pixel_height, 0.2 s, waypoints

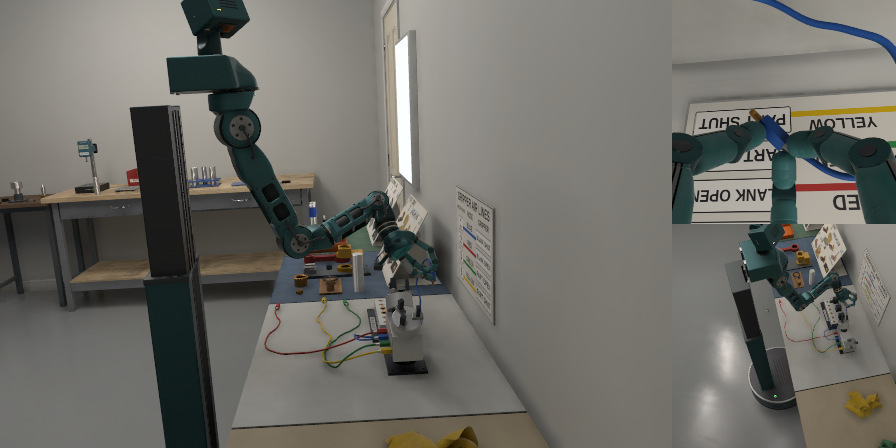R 243 474 1568, 73 68 -4, 41 -39 83, 14, tips 0 -25 153, 10 6 148, -8 5 149. Base. Camera 646, -1 20 98, 100 6 0

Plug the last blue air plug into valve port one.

R412268168522508486486t500502499i488493491m510494493 B500500500
